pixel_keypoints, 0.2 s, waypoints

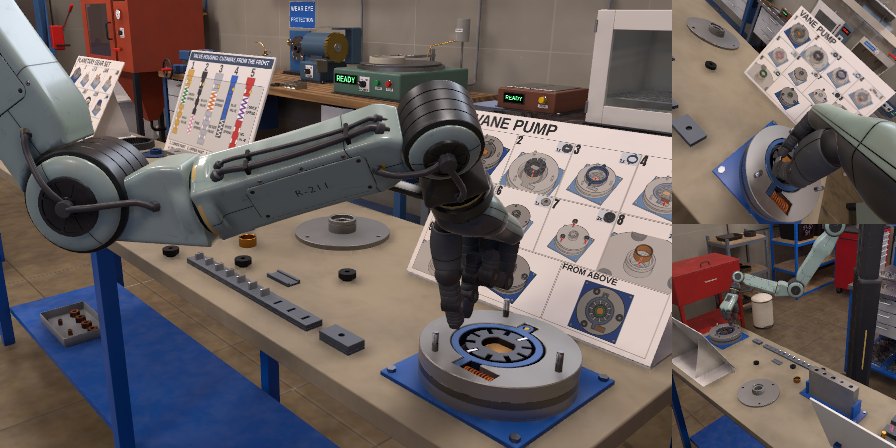R 147 99 766, -1 95 32, 58 -25 77, 1, tips 20 42 149, 22 71 150, 8 54 76, -14 51 67. Base. Camera 430, 0 -95 -31

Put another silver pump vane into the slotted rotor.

R654502480644654482649646478t501507498i501493498m500499500r500499500
